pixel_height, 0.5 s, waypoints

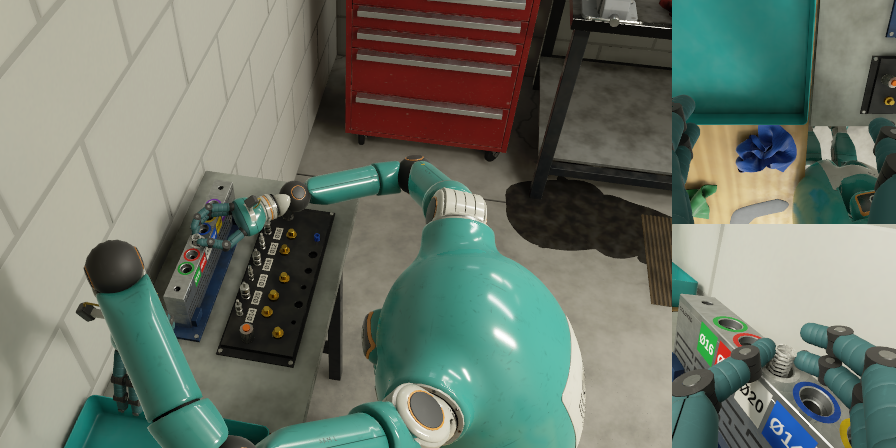R -300 1187 1038, -85 -2 -52, -47 -40 79, 15, tips 0 -15 146, 12 20 146, -12 15 145. L -291 970 589, 0 100 0, 24 0 97, 126, tips 0 75 145, 12 -74 147, -12 -74 147. Base. Camera 1305, 0 74 67, 100 1 0

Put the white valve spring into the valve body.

R200234118500500500506t500495499i500499500m500504499 B500500500
